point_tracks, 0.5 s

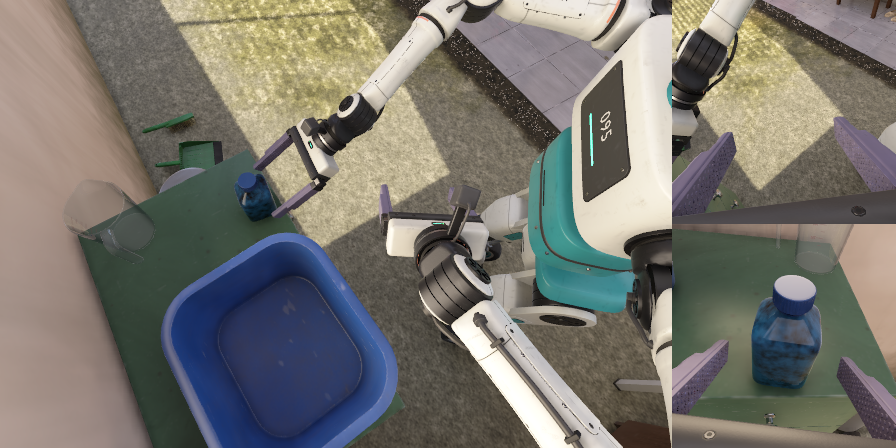R -151 -80 791, -74 52 43, -39 -85 35, 120. L 144 -51 610, 5 -48 88, 100 5 -3, 108. Camera 767, -1 -37 -93
0: (305.9, 156.0, 0.739)
1: (278.9, 213.8, 0.767)
2: (258.6, 163.2, 0.815)
10: (430.3, 227.2, 0.505)
11: (454.5, 195.4, 0.608)
12: (380.8, 192.0, 0.612)

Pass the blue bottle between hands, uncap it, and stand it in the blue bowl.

0: (293.6, 168.9, 0.763)
1: (267.7, 224.4, 0.790)
2: (248.6, 174.7, 0.839)
10: (430.3, 227.3, 0.504)
11: (454.6, 195.5, 0.607)
12: (380.8, 192.1, 0.612)
